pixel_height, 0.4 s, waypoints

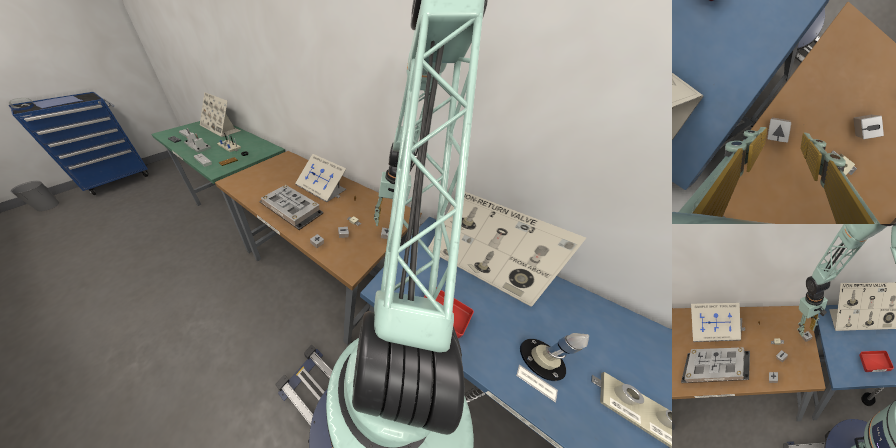R 240 729 789, -1 100 1, -98 -1 21, 68. Camera 819, 0 69 73, 100 0 0

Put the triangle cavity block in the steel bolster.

R387223078499503498500
